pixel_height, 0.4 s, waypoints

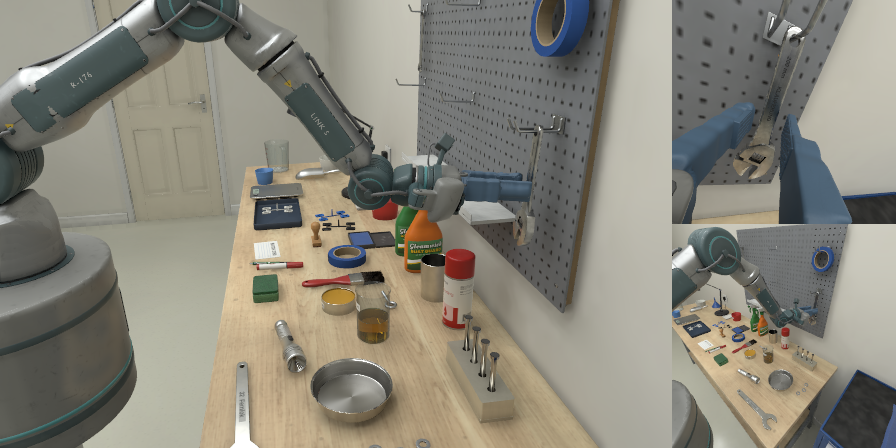R 297 256 774, 99 5 -14, -14 -4 -99, 37. Camera 644, -1 37 93, 100 3 0

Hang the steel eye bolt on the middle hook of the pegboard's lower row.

R496188389498502505500
